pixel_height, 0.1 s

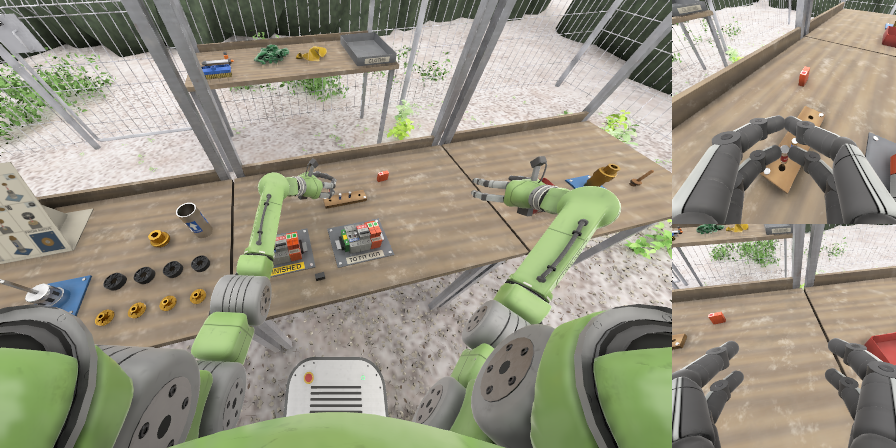R 469 490 487, -7 57 82, 100 0 9, 93, tips 18 -55 147, 18 54 147, -18 54 147, -18 -55 146. L -21 596 602, 61 52 59, 69 0 -72, 0, tips 18 7 146, 18 -7 146, -18 -10 147, -18 12 146. Base. Head 0 54. Camera 702, 0 81 58, 100 0 0

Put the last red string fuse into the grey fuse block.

R493185212500500500501t500500500i500500500m500501500r500499501 L331184124500508500501t500498499i500503498m500505498r500495498 B500500500
